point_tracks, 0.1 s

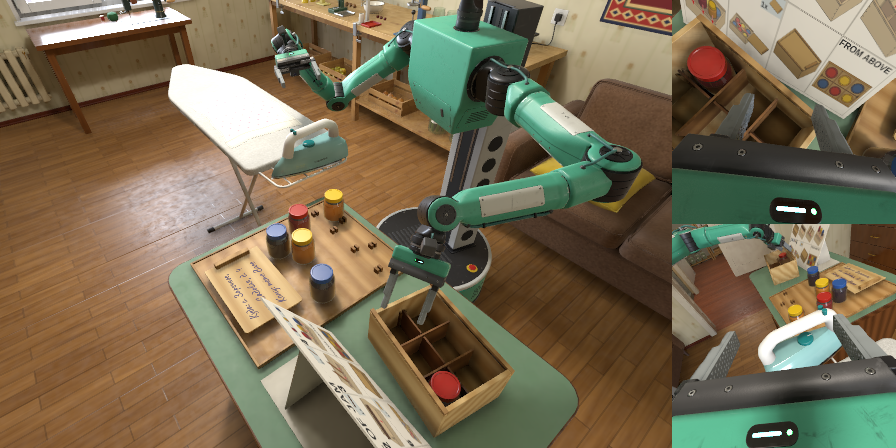R -116 -478 1247, 32 81 -49, -95 28 -16, 110. L 137 175 768, -33 94 7, -87 -33 37, 68. Base. Camera 803, -1 -74 -67
0: (290.1, 56.7, 1.306)
1: (318.5, 74.1, 1.257)
2: (280.6, 82.7, 1.237)
10: (422.6, 253.6, 0.760)
11: (382.4, 300.2, 0.784)
12: (423.0, 318.1, 0.751)
base: (0.000, 0.000, 0.000)

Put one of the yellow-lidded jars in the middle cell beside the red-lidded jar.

0: (290.2, 56.7, 1.306)
1: (318.6, 74.0, 1.257)
2: (280.7, 82.7, 1.236)
10: (407.2, 237.8, 0.790)
11: (366.2, 280.2, 0.820)
12: (404.4, 299.9, 0.781)
